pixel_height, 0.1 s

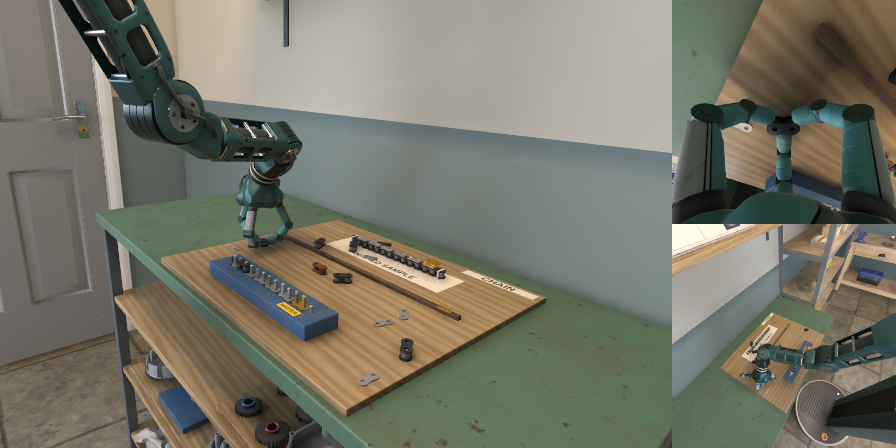R -154 347 946, 0 100 0, 73 0 -69, 23, tips 0 -20 136, 17 10 136, -17 10 136. Base. Camera 368, 1 30 96, 100 -3 0

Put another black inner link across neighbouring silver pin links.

R260233050500502500485t500501500i498499499m503498498 B500500500
